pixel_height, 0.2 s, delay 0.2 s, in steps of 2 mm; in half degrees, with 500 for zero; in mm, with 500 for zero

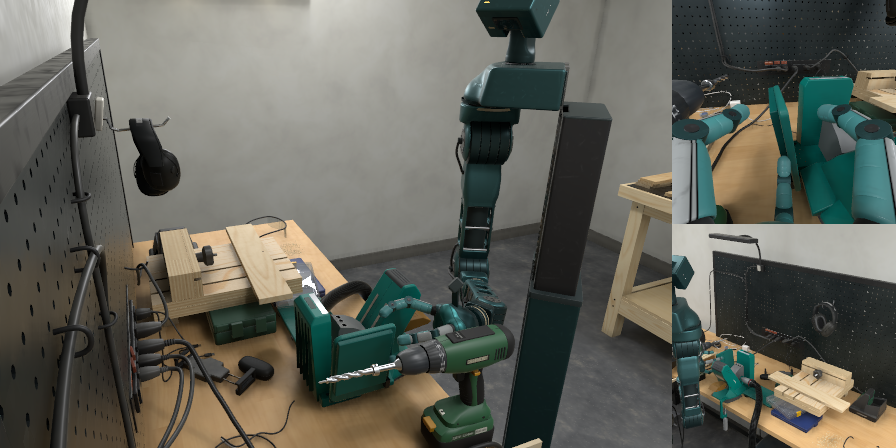R 112 546 775, -97 5 -25, -19 51 84, 87, tips 0 -54 153, 46 26 153, -42 24 152. Camera 1618, 0 38 93, 100 0 0

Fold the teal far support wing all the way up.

R392331538504508504499t500501500i500500500m499500500
